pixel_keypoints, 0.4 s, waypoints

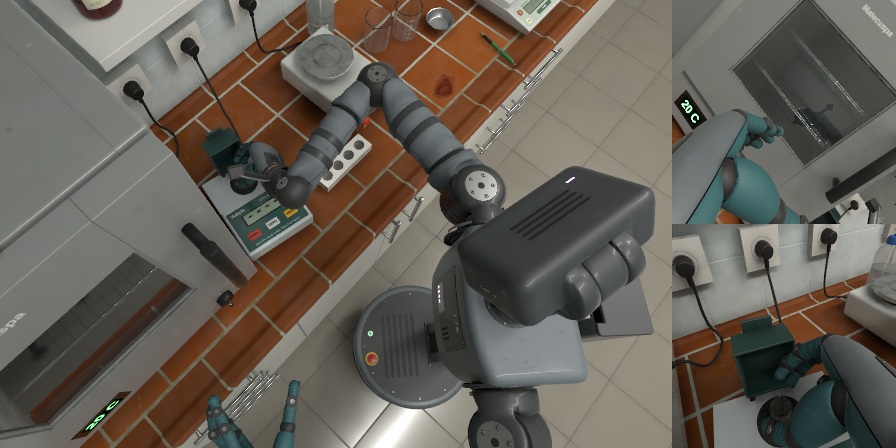R -210 -116 937, -63 23 74, 1 -95 30, 41, tips 15 19 124, 23 75 125, 7 75 125, -10 40 65, -21 39 59. L -119 253 626, -19 -92 33, 98 -15 12, 96, tips 15 12 123, 21 -106 124, 4 -106 125, -13 -107 122, -28 -104 102. Camera 958, 1 -33 -94

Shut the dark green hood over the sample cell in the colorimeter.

R429356442402424435396381440t500499500i500500500m500500500r500500501l500500501 L429878500457744500378768500
